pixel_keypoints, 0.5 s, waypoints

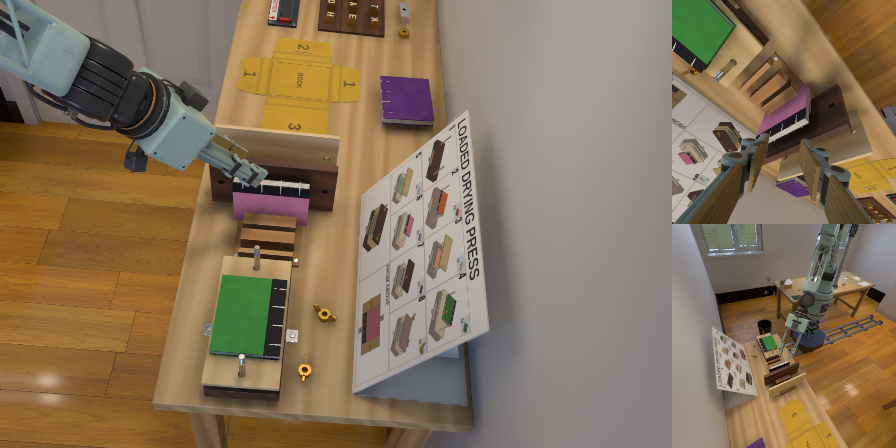R -157 -101 1070, 44 23 87, -61 -63 48, 47. Base. Camera 995, 10 -59 -80

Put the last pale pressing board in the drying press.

R368278601416352572416324569 B500500500
